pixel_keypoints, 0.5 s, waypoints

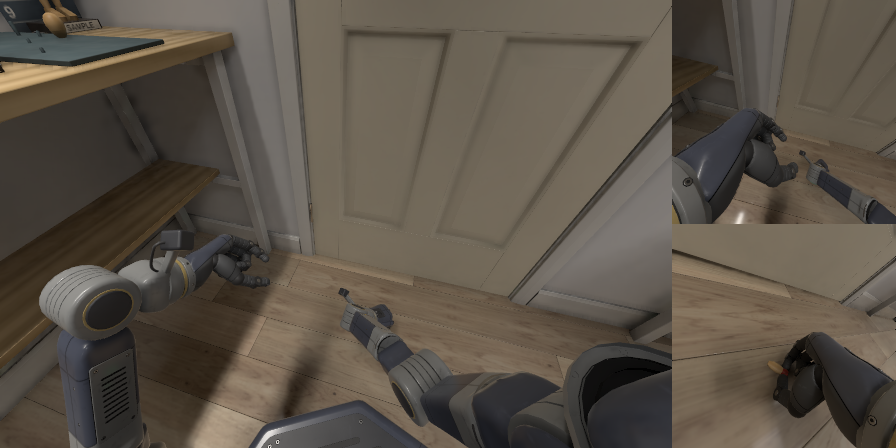R 144 354 936, 1 68 74, 86 -38 34, 1, tips 18 34 106, 19 57 108, 7 44 66, -10 40 59, -21 40 54. L -136 83 482, 69 41 59, 21 67 -71, 23, tips 15 -20 124, 15 -74 126, 6 -43 74, -10 -40 66, -22 -39 59. Base. Camera 896, 0 -73 -69

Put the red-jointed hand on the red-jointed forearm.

R543619487538642490540641486t500502499i501495497m500501499r499503498l500501499 L361530500426579500426552500t500501500i500501500m500500500r500500500l500500500 B500500500
